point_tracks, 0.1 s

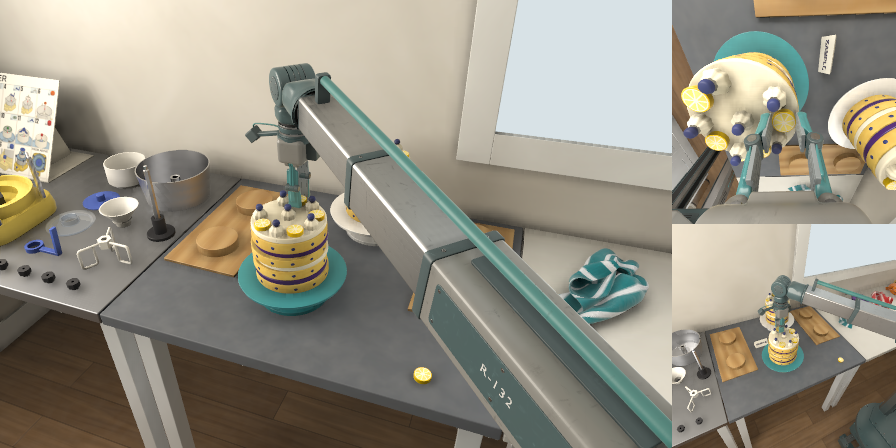R -75 -58 1041, 1 83 56, 34 -53 78, 30. Base. Camera 1523, -1 -83 -56
0: (295.2, 139.8, 0.975)
1: (293.3, 200.3, 1.022)
2: (303.1, 188.4, 1.061)
base: (0.000, 0.000, 0.000)

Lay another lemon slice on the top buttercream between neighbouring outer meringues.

0: (295.3, 140.7, 0.976)
1: (293.4, 201.1, 1.023)
2: (303.0, 189.3, 1.062)
